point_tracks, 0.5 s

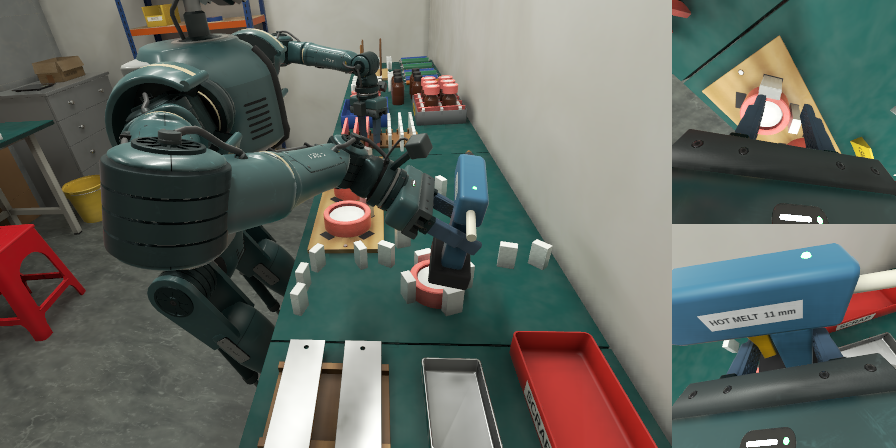R 191 11 563, 88 47 5, -24 53 -82, 58. L 104 -262 1188, 11 86 50, 64 33 -69, 46. Base. Camera 513, -8 -85 -52
0: (395.5, 190.9, 0.556)
1: (467.1, 216.9, 0.595)
2: (469.5, 246.4, 0.531)
10: (366.6, 96.2, 1.128)
11: (377.0, 138.5, 1.166)
12: (361.7, 134.7, 1.211)
base: (0.000, 0.000, 0.000)

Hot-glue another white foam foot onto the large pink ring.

0: (395.1, 196.0, 0.509)
1: (477.2, 230.8, 0.532)
2: (471.4, 263.5, 0.473)
10: (387.6, 103.3, 1.022)
11: (402.0, 149.0, 1.054)
12: (380.6, 146.2, 1.101)
